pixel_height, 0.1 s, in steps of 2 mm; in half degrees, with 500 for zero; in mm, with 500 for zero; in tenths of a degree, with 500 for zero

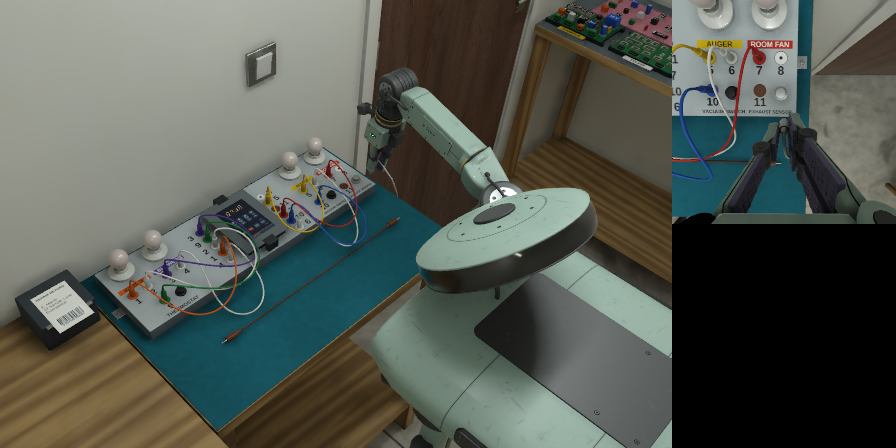R 145 1139 1366, -12 99 11, 71 1 71, 11. Base. Camera 2112, 3 70 71, 100 -5 0

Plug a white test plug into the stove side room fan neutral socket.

R362149497497500497491 B500500500
